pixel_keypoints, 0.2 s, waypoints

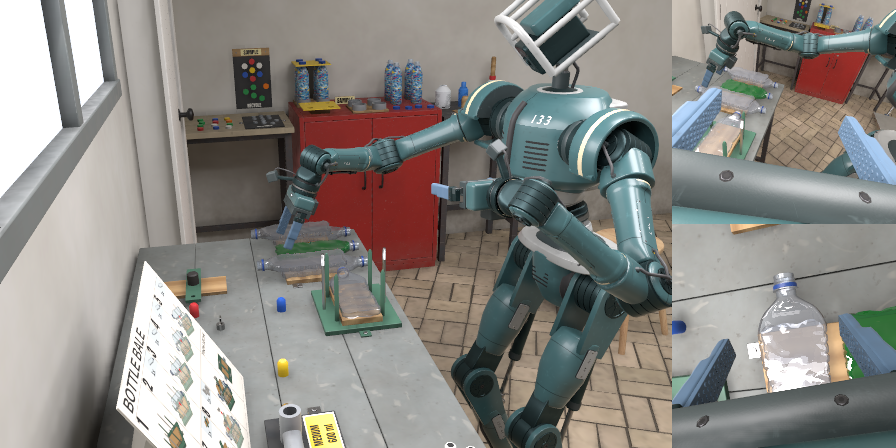R -127 31 1639, -37 90 22, -25 -33 91, 97. L 244 -71 1238, -34 -18 92, 94 -10 33, 110. Base. Camera 728, -2 -93 -36

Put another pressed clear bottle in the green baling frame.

R467463503452540504446515504 L663456500 B500500500
